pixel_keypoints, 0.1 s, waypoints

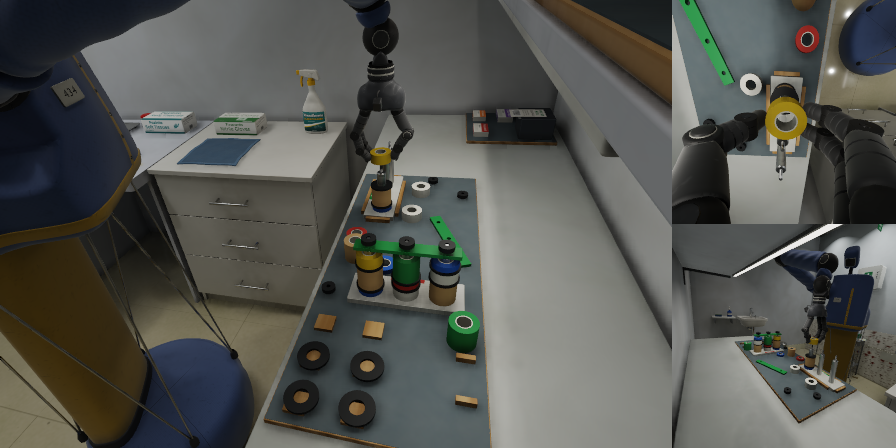R 114 -181 979, 8 83 56, -96 -9 26, 42, tips 0 -32 176, 15 33 178, -15 32 178. Camera 600, -8 -82 -56

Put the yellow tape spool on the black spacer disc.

R544319500553391502535390498t500511497i500490498m500491498
